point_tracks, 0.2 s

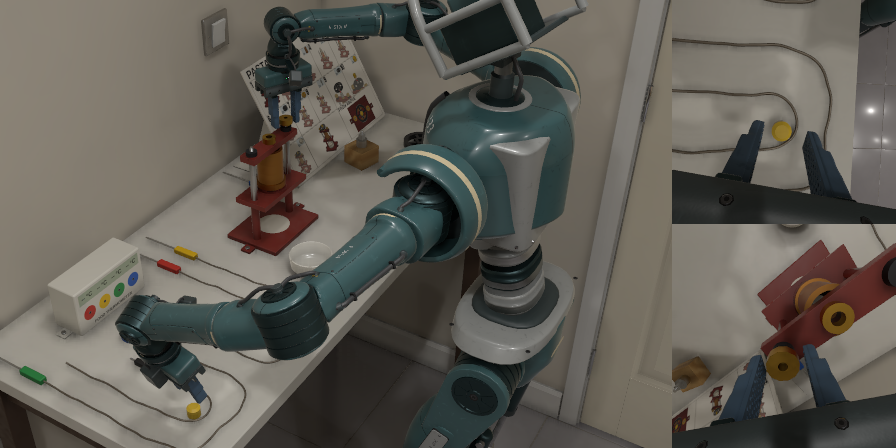R -107 -222 1936, 0 82 57, -84 31 -45, 38. L -246 275 1540, 23 63 75, 75 37 -54, 40. Base. Camera 2021, 0 -82 -57
0: (282.3, 65.7, 1.867)
1: (296.1, 114.4, 1.949)
2: (272.3, 121.6, 1.923)
10: (162.1, 349.7, 1.451)
11: (200.4, 395.5, 1.524)
12: (176.9, 378.7, 1.556)
base: (0.000, 0.000, 0.000)

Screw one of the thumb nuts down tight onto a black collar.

0: (282.2, 65.7, 1.867)
1: (291.5, 112.3, 1.957)
2: (276.8, 123.7, 1.915)
